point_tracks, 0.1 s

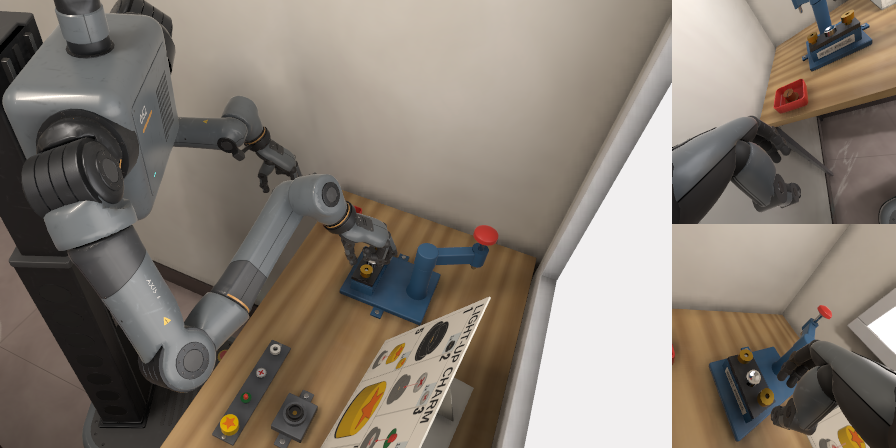R 61 68 1082, -4 70 72, 99 -4 9, 35, tips 13 21 123, 26 73 124, 6 74 125, -13 40 63. L -146 -89 1325, -17 70 69, -98 -7 -17, 40, tips 17 -18 123, 26 -75 124, 6 -75 125, -13 -40 67. Base. Camera 932, 6 -70 -71
0: (369.7, 214.7, 0.995)
1: (351.5, 256.6, 1.079)
2: (378.1, 255.3, 1.084)
3: (0.013, 0.021, 0.123)
4: (0.026, 0.073, 0.124)
5: (0.006, 0.074, 0.125)
6: (-0.013, 0.040, 0.063)
10: (281.7, 149.9, 1.242)
11: (265.0, 186.9, 1.320)
12: (289.0, 188.9, 1.330)
13: (0.017, -0.018, 0.123)
14: (0.026, -0.075, 0.124)
15: (0.006, -0.075, 0.125)
16: (-0.013, -0.040, 0.067)
base: (0.000, 0.000, 0.000)

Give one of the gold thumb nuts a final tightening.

0: (354.1, 214.1, 0.953)
1: (335.4, 260.5, 1.036)
2: (377.0, 252.1, 1.044)
3: (0.016, 0.005, 0.124)
4: (0.027, 0.088, 0.125)
5: (0.006, 0.088, 0.124)
6: (-0.013, 0.040, 0.065)
10: (281.6, 149.9, 1.241)
11: (264.8, 186.9, 1.319)
12: (289.0, 188.9, 1.330)
16: (-0.013, -0.040, 0.066)
